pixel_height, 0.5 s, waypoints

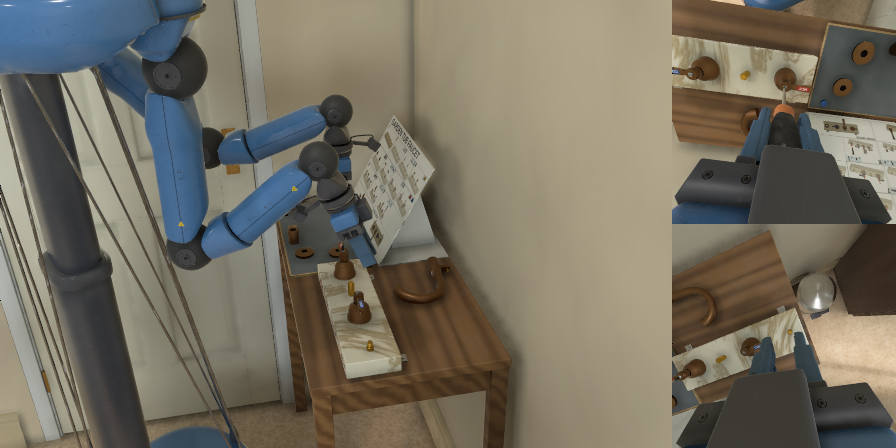R 23 737 1255, 38 93 -1, -4 0 -100, 26. L -32 764 1561, -1 100 -1, -11 1 99, 33. Base. Camera 1009, -3 47 88, 100 6 0

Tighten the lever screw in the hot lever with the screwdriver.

R368255271500500501500 L339198251501491500468 B500500500
